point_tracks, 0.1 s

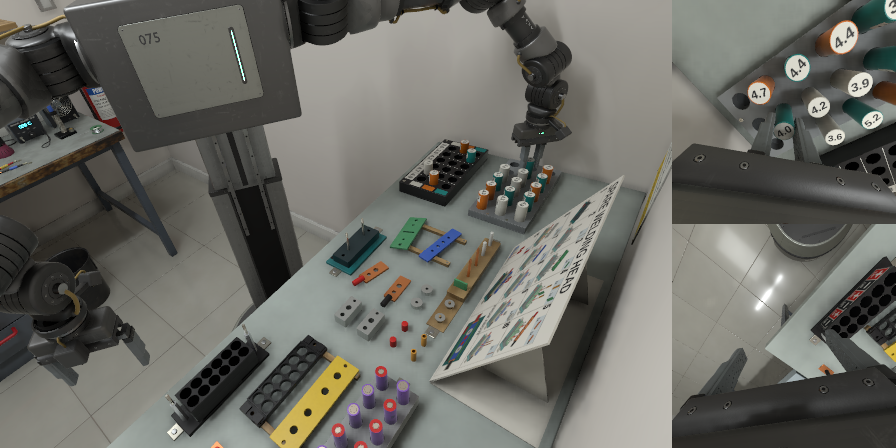R -390 245 669, 11 76 64, 96 -24 12, 110. L 547 -172 1108, 11 76 64, -99 15 0, 25. Base. Camera 713, -12 -76 -64
0: (68.0, 324.7, 0.592)
1: (67.2, 377.1, 0.662)
2: (145.6, 355.3, 0.677)
10: (537.5, 123.2, 1.031)
11: (520.5, 163.5, 1.108)
12: (536.2, 161.1, 1.108)
base: (0.000, 0.000, 0.000)

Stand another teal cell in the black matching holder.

0: (67.7, 324.5, 0.592)
1: (67.0, 377.0, 0.662)
2: (145.3, 355.2, 0.677)
10: (539.6, 107.5, 1.004)
11: (526.4, 149.2, 1.081)
12: (533.6, 148.1, 1.081)
